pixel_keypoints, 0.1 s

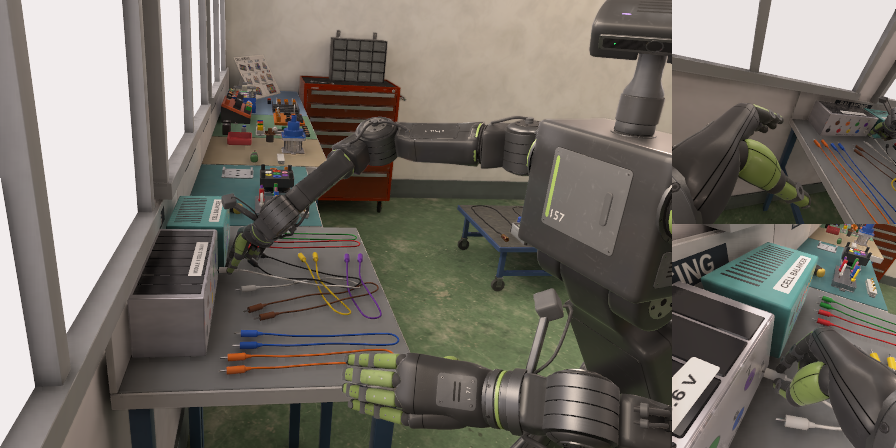R -241 97 1260, -50 83 26, -16 -38 91, 0, tips 14 37 124, 18 57 126, 6 45 63, -10 43 56, -22 42 51. L 74 182 683, -33 19 92, 93 20 30, 96, tips 15 12 123, 21 -106 124, 4 -106 125, -13 -107 122, -28 -104 102. Base. Camera 602, 6 -93 -36

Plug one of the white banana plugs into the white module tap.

R417498498393566497393560497t504510496i501488495m500500500r500500500l500500500 L609727500 B500500500
